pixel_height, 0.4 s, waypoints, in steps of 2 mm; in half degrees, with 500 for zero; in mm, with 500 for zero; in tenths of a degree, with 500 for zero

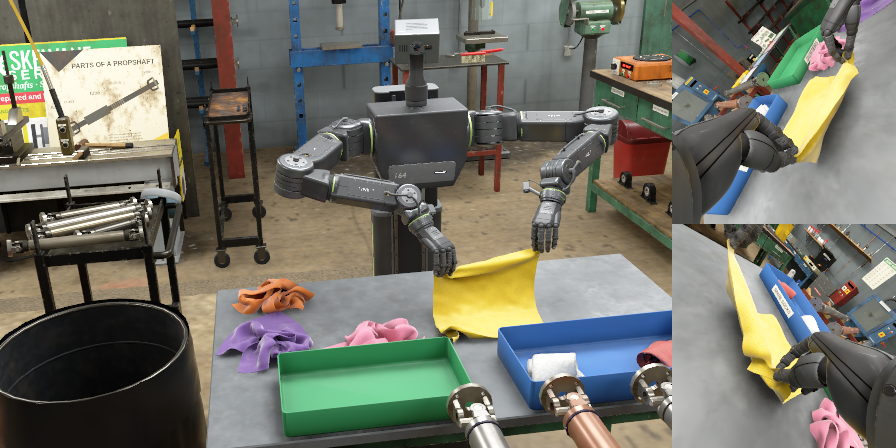R 235 815 1701, 7 99 -8, 66 -10 -74, 0, tips 16 42 104, 17 54 106, 3 39 106, -11 41 102, -23 42 92. L 476 775 1730, -5 99 -9, 47 11 88, 0, tips 13 -34 105, 21 -40 105, 3 -40 106, -10 -38 103, -24 -40 92. Base. Camera 1735, -2 37 93, 100 4 0

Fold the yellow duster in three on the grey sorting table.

R448260482490500491500t499513494i500492498m501495497l500500500 L545236502488501506501t502483493i495509496m501506497r500499500l500499500 B500500500
